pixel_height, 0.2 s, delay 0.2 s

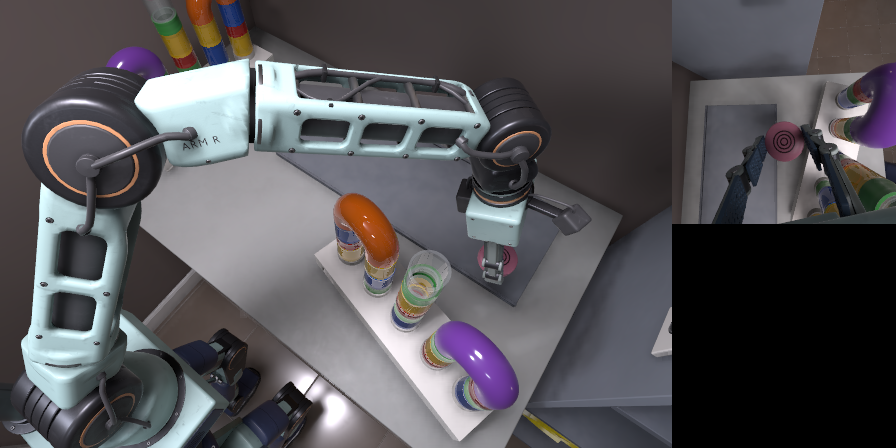R 223 576 217, 27 95 -11, -40 0 -92, 56. Base. Camera 827, -4 90 43, 100 5 0

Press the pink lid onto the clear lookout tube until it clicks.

R490247335499509501484
